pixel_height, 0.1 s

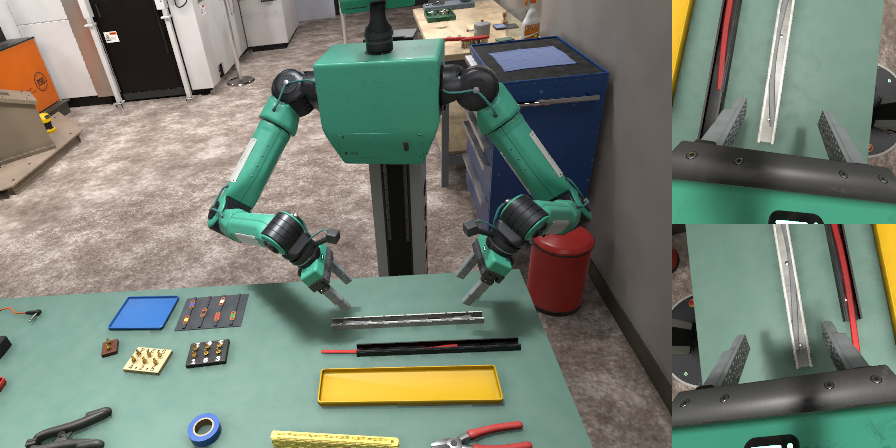R -66 741 864, 56 83 -3, -6 0 -100, 80. L 204 743 847, -54 84 4, 6 0 100, 80. Camera 833, -6 54 84, 99 12 0

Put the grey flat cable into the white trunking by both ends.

R332280125500499493500 L476274123500500506501
